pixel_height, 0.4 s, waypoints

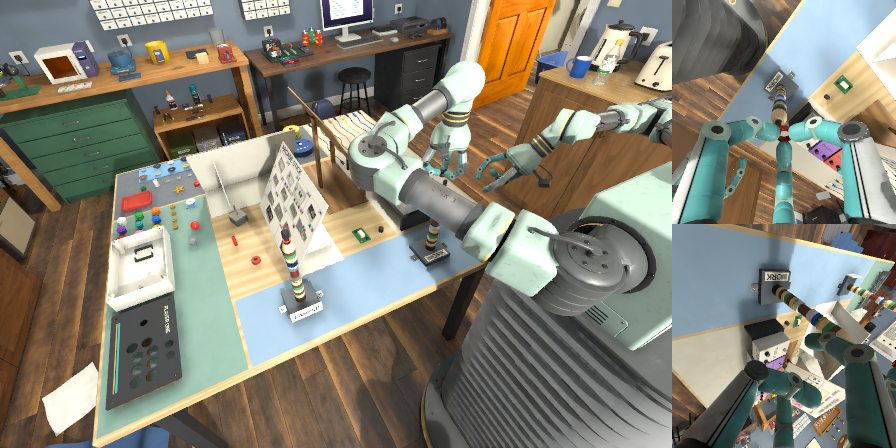R 420 599 754, -66 75 0, -75 -66 0, 50, tips 0 28 103, 31 17 147, -31 17 147. L 258 510 697, -1 100 -1, -99 -1 -11, 13, tips 0 15 132, 12 -7 132, -13 -7 132. Base. Camera 857, -4 70 71, 100 5 0

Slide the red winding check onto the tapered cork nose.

R486184258500500500499t500500500i500500501m500500500 L448167349501511500487t500495497i493503496m506504496 B500500500
